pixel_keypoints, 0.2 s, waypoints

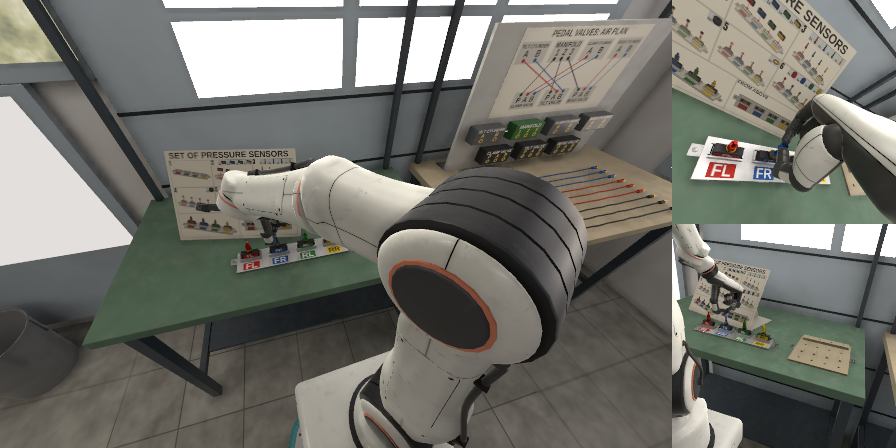R -187 34 739, -1 72 70, 10 -69 71, 0, tips 24 51 154, 26 81 156, 9 64 89, -14 61 79, -31 60 72. Base. Camera 1492, 0 -72 -70

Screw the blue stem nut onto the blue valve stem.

R433470500438520496441510504t501508497i501492496m500500500r500500500l501499501 B500500500
